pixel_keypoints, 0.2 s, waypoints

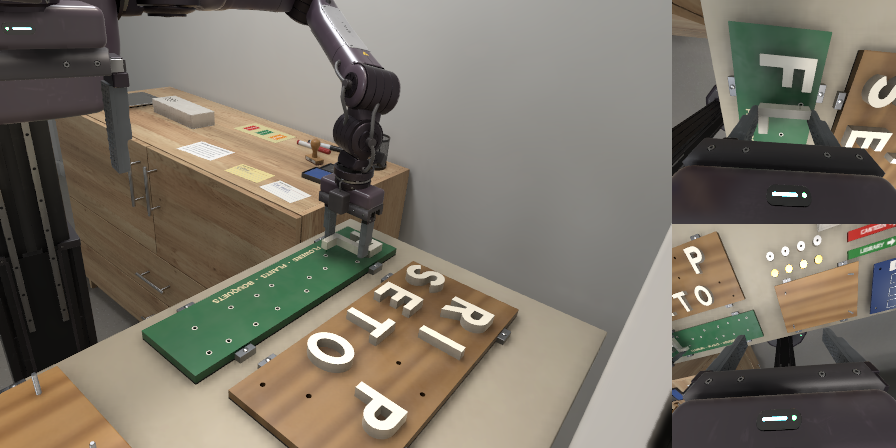R -234 -45 382, -9 88 46, -76 24 -61, 110. L 19 33 904, -8 88 46, 77 35 -53, 69. Base. Camera 479, 9 -88 -46

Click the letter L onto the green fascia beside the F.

R172166499289395499120437499 L515440502525539506493517497 B500500500
